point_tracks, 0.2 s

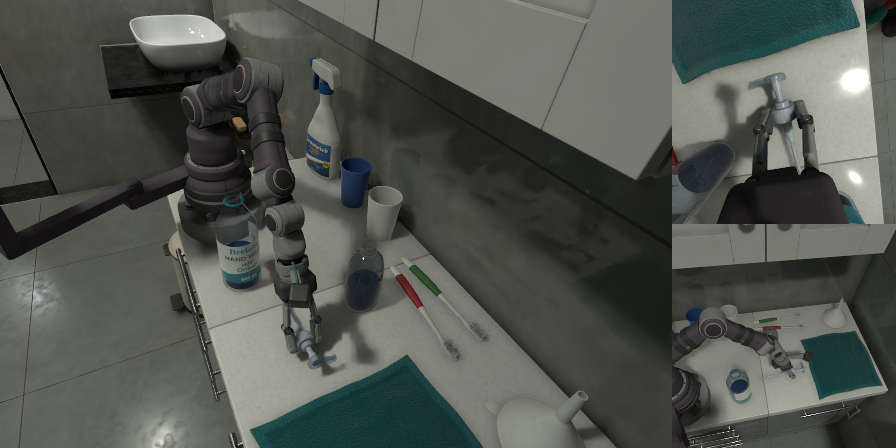R -48 167 586, 10 93 35, -89 25 -39, 27. Camera 542, 7 -77 -63
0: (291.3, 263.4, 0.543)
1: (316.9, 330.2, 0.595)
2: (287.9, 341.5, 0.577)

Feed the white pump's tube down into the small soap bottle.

0: (289.1, 241.4, 0.550)
1: (316.5, 317.4, 0.577)
2: (294.5, 325.4, 0.564)
